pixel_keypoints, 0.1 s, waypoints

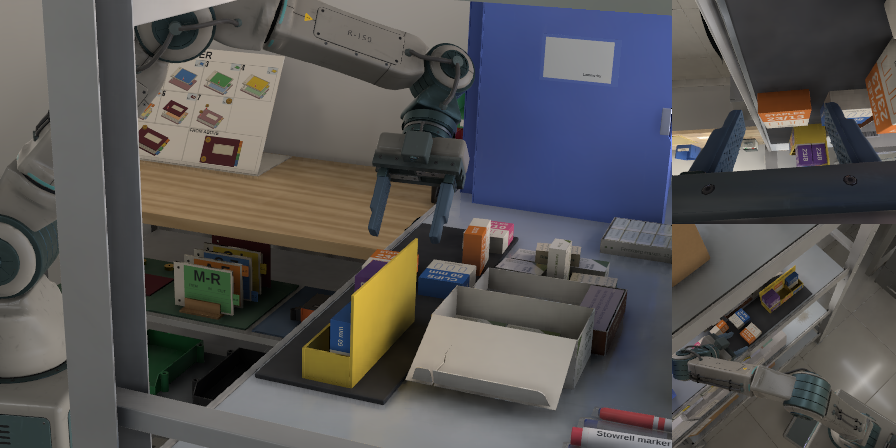R 85 5 1371, -24 89 -40, 95 12 -30, 66. Base. Camera 498, 2 -95 -33

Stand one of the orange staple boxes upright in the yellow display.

R585388497533508497600520497 B500500500
